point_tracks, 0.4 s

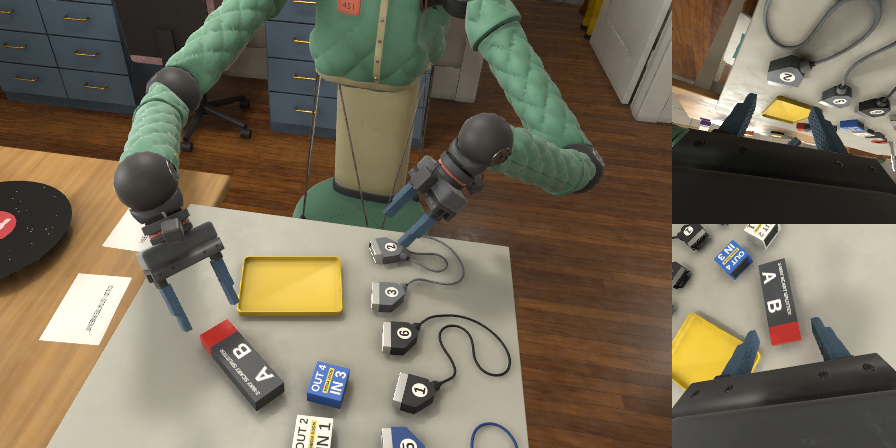R -191 128 818, 39 91 15, -76 41 -50, 70. L 111 2 972, -64 67 37, 26 65 -72, 70. Camera 715, 3 -75 -66
0: (172.5, 236.2, 0.800)
1: (233.3, 294.1, 0.841)
2: (180.7, 323.8, 0.795)
10: (446.0, 176.8, 0.928)
11: (406.2, 240.9, 0.940)
12: (389.2, 208.1, 1.005)

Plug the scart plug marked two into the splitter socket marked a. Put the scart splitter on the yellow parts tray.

0: (181.0, 256.1, 0.823)
1: (239.7, 311.5, 0.864)
2: (189.0, 341.3, 0.819)
10: (437.9, 194.4, 0.955)
11: (398.6, 256.0, 0.968)
12: (383.6, 223.0, 1.034)
